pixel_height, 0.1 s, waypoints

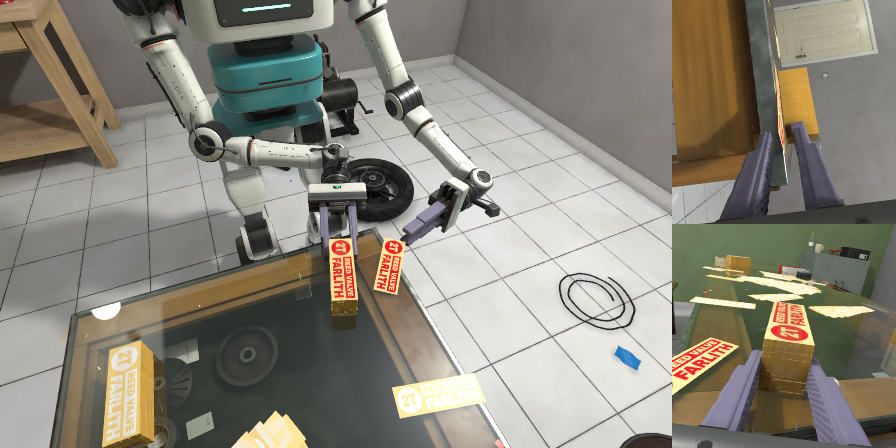R 9 550 427, 5 18 -98, -100 0 -5, 45. L 160 569 492, -76 0 -65, 0 -100 -1, 23. Camera 572, 0 73 68, 100 0 0

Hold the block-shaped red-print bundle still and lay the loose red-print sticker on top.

R339252022500500500497 L397241003501500500500
